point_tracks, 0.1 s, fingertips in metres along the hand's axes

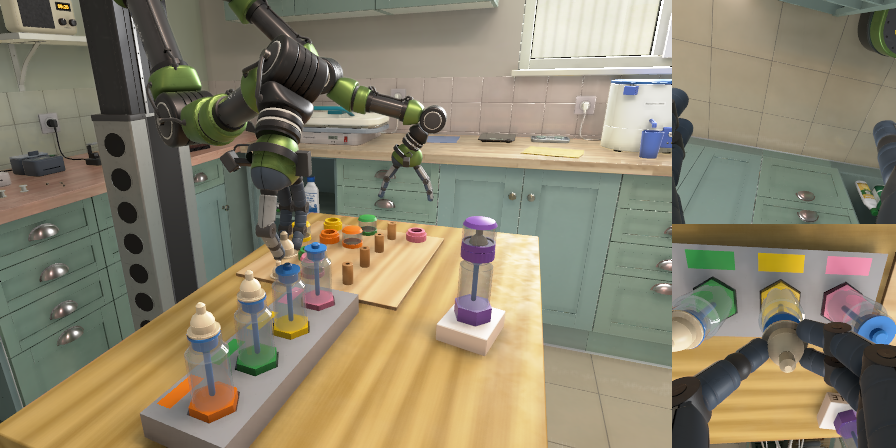R -73 27 622, 3 93 38, 30 -37 88, 19, tips 0 -18 145, 12 17 147, -12 18 147. L 212 -91 1345, 2 94 33, -96 -7 26, 126, tips 0 75 145, 12 -74 147, -12 -74 147. Base. Camera 1262, -2 -94 -33
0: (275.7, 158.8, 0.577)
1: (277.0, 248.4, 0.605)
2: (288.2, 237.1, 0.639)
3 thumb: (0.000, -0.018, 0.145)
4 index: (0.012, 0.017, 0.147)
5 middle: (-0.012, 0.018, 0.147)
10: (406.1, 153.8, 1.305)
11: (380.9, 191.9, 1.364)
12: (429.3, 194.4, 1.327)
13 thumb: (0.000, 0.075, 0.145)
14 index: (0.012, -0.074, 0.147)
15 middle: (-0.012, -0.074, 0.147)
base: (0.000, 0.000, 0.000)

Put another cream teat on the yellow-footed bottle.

0: (275.8, 160.5, 0.575)
1: (279.9, 248.2, 0.609)
2: (286.9, 241.2, 0.630)
3 thumb: (0.000, -0.011, 0.142)
4 index: (0.012, 0.010, 0.145)
5 middle: (-0.012, 0.010, 0.144)
